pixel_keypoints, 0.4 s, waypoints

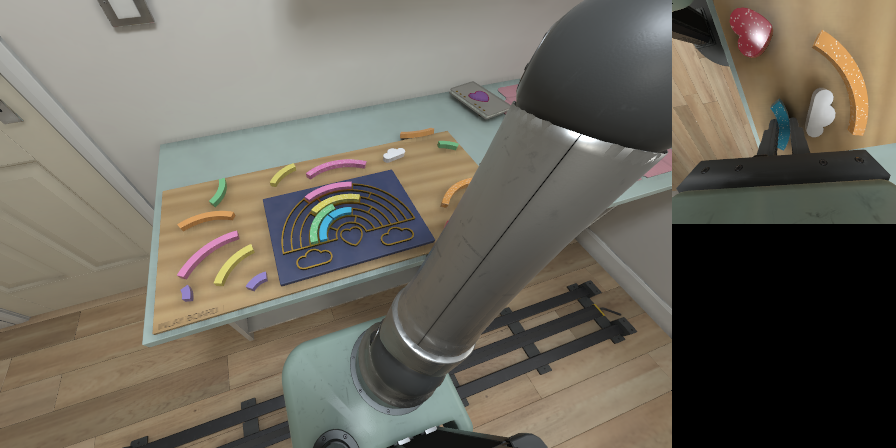R 376 -32 636, 0 57 82, -20 -80 56, 16. Base. Head -17 55. Camera 1333, 0 -57 -82

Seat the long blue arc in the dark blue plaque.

R683404440654469456651459444 B500500500 E499500
